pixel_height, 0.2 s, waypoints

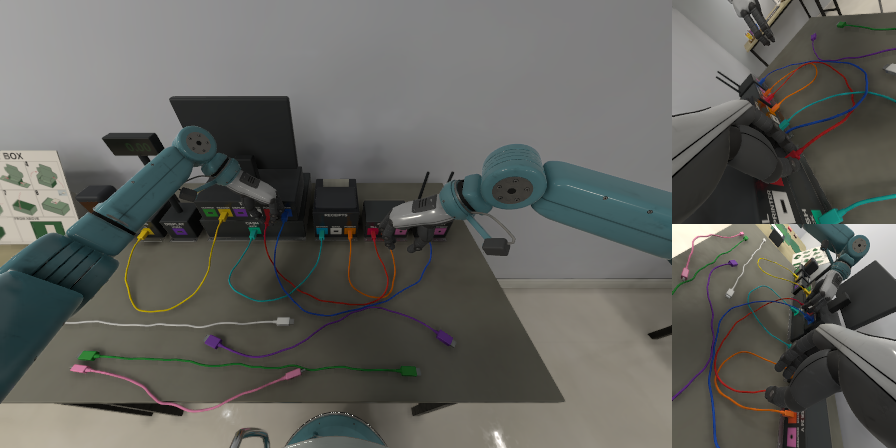R 138 366 295, 3 100 9, -94 0 34, 24, tips 16 27 124, 21 66 126, 4 66 125. L -176 407 413, 0 100 4, -100 0 0, 6, tips 15 -34 124, 21 -55 126, 4 -56 125. Base. Head 0 46. Camera 519, 0 72 70, 100 0 0

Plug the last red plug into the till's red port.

R401244153500500500501t501500500i500500500m500501500 L267219111500500500494t502481493i499513495m500506497 E500500
